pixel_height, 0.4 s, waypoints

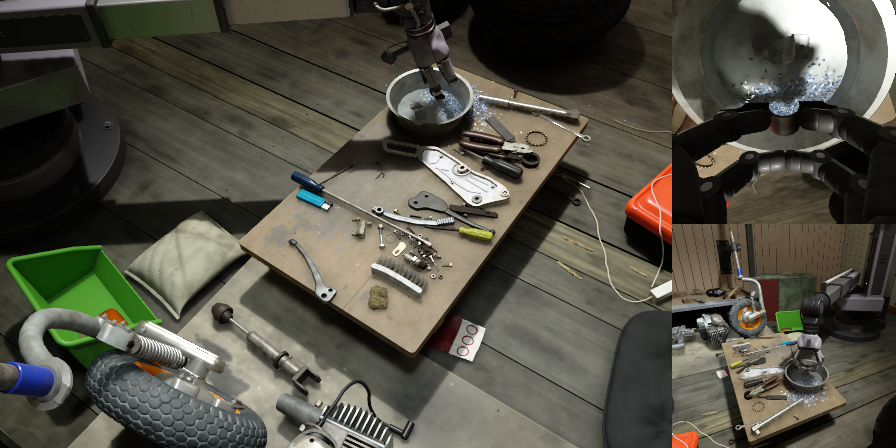R 140 957 1137, 28 96 8, -27 0 96, 19, tips 18 -17 131, 18 18 132, -18 6 131, -18 -5 131. Camera 1033, -6 78 63, 100 8 0

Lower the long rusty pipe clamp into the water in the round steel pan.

R438098032500500501486t500509495i500487494m500490493r500512493
